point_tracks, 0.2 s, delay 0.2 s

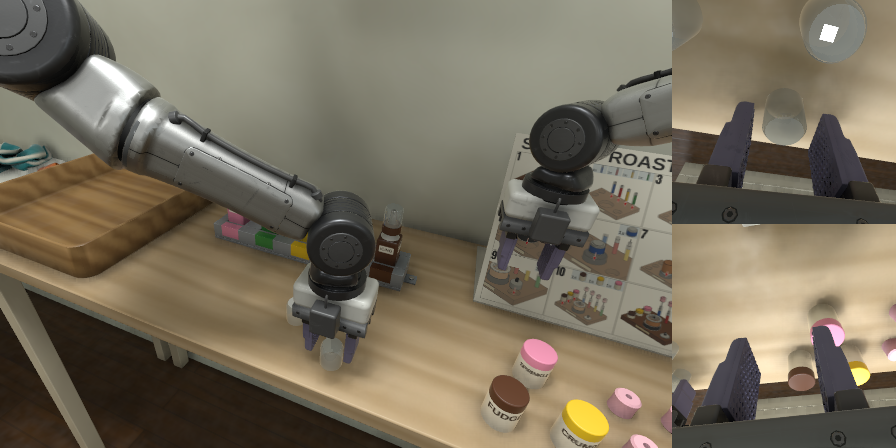R 257 50 483, -6 86 51, 94 22 -26, 42. L -5 157 479, -6 86 51, 94 22 -26, 44. Base. Camera 422, 6 -86 -51
0: (556.8, 178.3, 0.422)
1: (499.1, 253.8, 0.491)
2: (548.0, 265.0, 0.475)
10: (336.8, 269.2, 0.417)
11: (353.7, 346.4, 0.471)
12: (309.7, 332.2, 0.487)
base: (0.000, 0.000, 0.000)

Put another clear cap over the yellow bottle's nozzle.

0: (556.8, 178.4, 0.422)
1: (499.1, 253.9, 0.491)
2: (548.0, 265.1, 0.475)
10: (336.6, 276.8, 0.424)
11: (353.1, 352.5, 0.477)
12: (309.5, 338.5, 0.493)
